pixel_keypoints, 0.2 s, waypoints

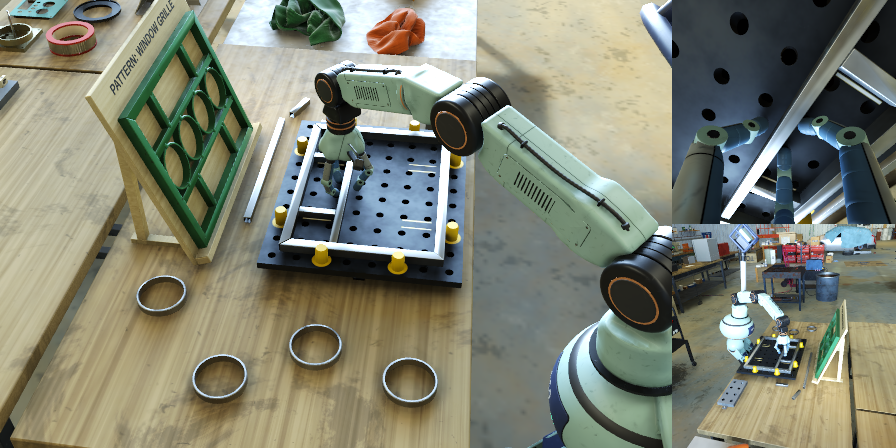R 16 -86 1668, 4 75 67, -99 -7 13, 39, tips 0 -29 146, 23 14 146, -23 14 146. Base. Camera 1098, -1 -75 -67

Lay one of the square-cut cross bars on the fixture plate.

R504368497522437497491434497t500499500i501500500m498500500
